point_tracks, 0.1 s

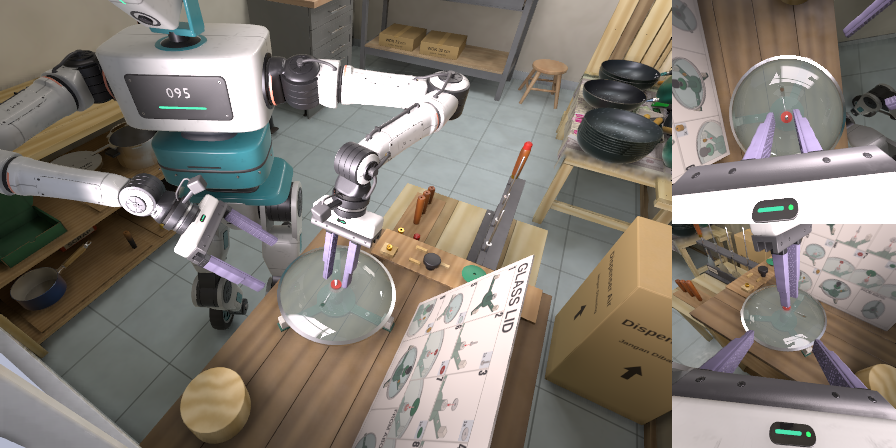R -150 78 755, 76 50 40, -9 70 -70, 110. L 3 110 762, -12 83 55, -86 -36 36, 35. Base. Camera 716, 0 -71 -71
0: (211.4, 231.8, 0.707)
1: (270.0, 237.4, 0.801)
2: (255.4, 286.0, 0.709)
10: (344.3, 228.5, 0.696)
11: (325.4, 269.9, 0.771)
12: (347.8, 280.7, 0.752)
base: (0.000, 0.000, 0.000)

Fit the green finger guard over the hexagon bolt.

0: (211.5, 231.7, 0.707)
1: (270.1, 237.4, 0.801)
2: (255.5, 285.9, 0.709)
10: (361.9, 219.4, 0.688)
11: (333.0, 258.1, 0.771)
12: (372.5, 277.0, 0.736)
